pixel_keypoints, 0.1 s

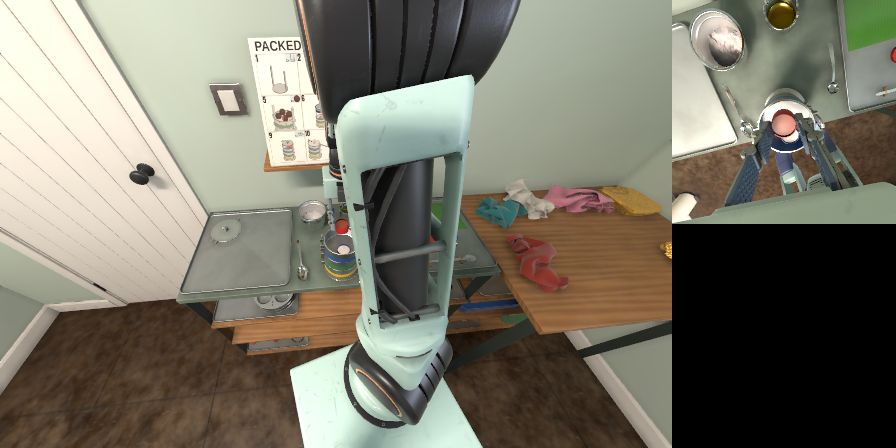R 18 -4 668, 1 67 74, 100 -8 5, 40. Base. Head -20 48. Camera 689, 0 -67 -74

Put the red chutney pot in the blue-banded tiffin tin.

R505451504497499504514496504
